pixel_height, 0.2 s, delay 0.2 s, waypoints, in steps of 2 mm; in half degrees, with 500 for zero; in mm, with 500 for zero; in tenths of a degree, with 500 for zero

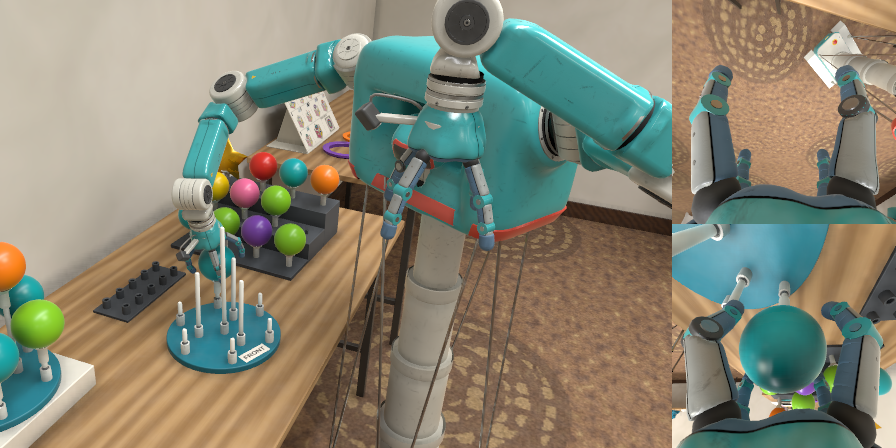R -230 721 1258, 18 93 32, -34 -24 91, 104, tips 0 -61 123, 58 0 123, 0 57 123, -59 0 123. L 134 279 624, 0 100 0, -63 0 78, 126, tips 0 73 123, 73 0 123, 0 -73 123, -73 0 123. Base. Camera 1602, 3 43 90, 100 -7 0

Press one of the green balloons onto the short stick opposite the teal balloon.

R211248460500500500507t500497500i504500500m500505500r496500500 L435214662500500500500 B500500500
